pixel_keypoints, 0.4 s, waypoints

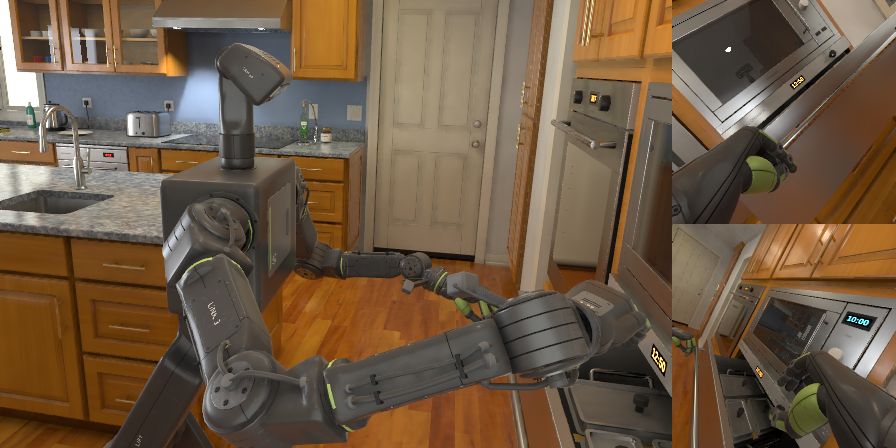R 296 144 674, 30 64 71, 67 -67 32, 31, tips 15 24 124, 21 69 125, 4 70 125, -13 71 122, -28 73 109. L 346 243 1298, 44 90 -5, -70 38 60, 0, tips 16 -54 121, 25 -49 124, 4 -48 124, -12 -45 119, -27 -53 109. Base. Camera 1487, 2 -96 -27

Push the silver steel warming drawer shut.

R747597499734705498759654501t500500499i500500500m500500500r500500500l500501500 L665598472686670478697664478t498509501i497497501m499496502r499494502l500500500 B500500500
